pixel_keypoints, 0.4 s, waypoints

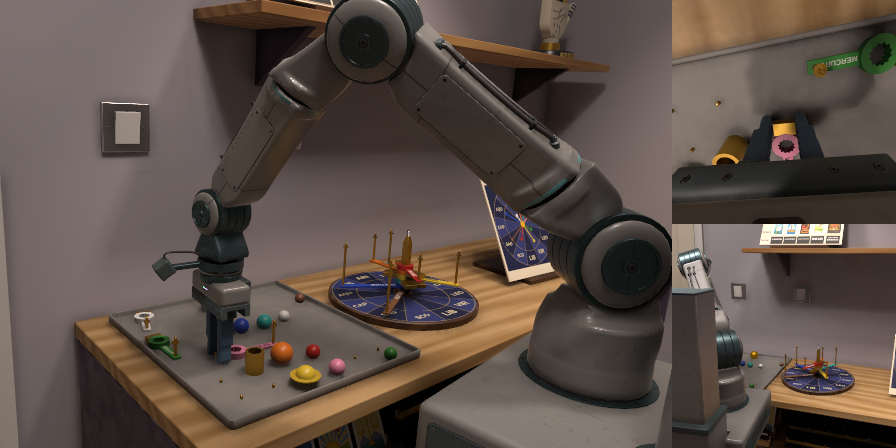R -184 199 893, -6 97 22, -59 -21 78, 25. Base. Camera 423, 6 -97 -22

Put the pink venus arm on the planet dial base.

R398513502400627513394620491 B500500500
